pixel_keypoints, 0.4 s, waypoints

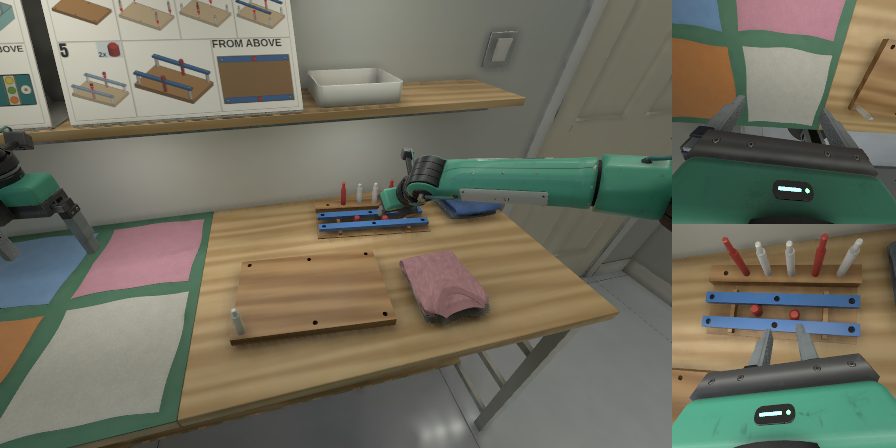R 142 -38 769, -20 25 95, 95 -20 25, 34. L -455 39 456, 0 79 62, 99 -8 10, 110. Base. Head -7 38. Camera 532, 0 -79 -61

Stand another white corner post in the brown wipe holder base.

R587432647564455636581454624 L161436500
